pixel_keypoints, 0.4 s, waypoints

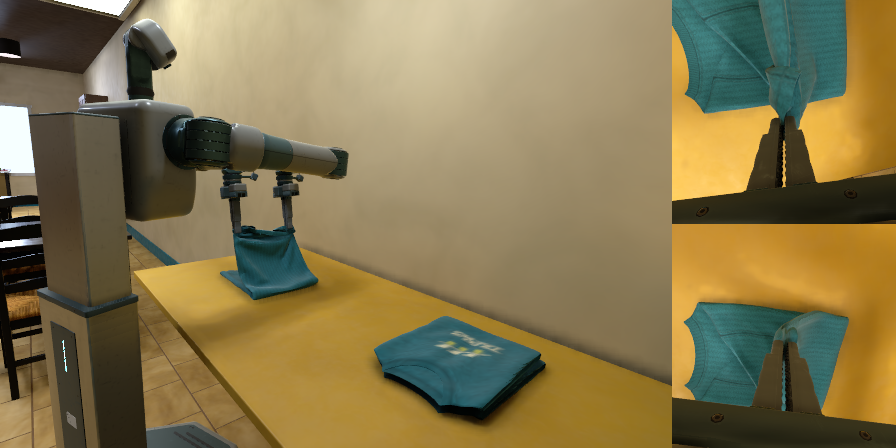R -194 7 1484, 7 100 5, 64 -1 -77, 5. L -366 22 1344, 7 100 5, 64 0 -77, 4. Base. Camera 1293, 3 -98 -18

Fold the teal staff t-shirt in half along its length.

R443470525445513521447513528 L392473528396520530394520524 B500500500
